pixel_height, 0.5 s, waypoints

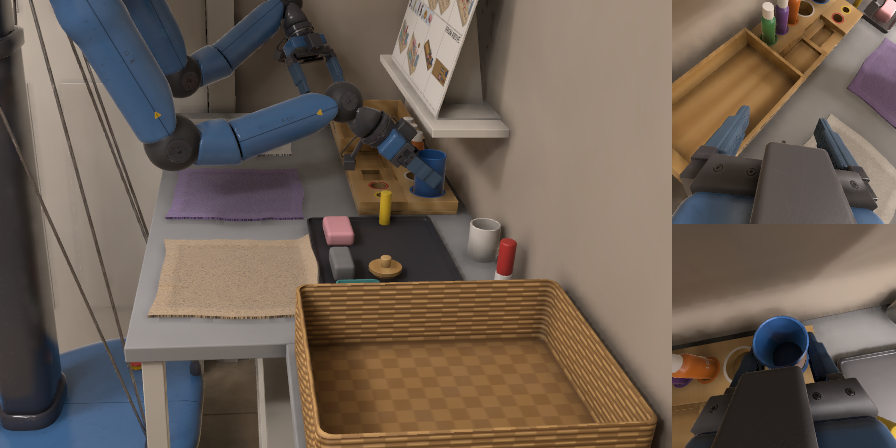R 204 557 1452, 78 62 7, 9 0 -100, 59. L -11 498 1825, 41 74 -53, -79 0 -61, 94. Base. Camera 624, 2 42 91, 100 -4 0

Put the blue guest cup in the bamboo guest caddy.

R428177055500500500511 L322085126 B500500500
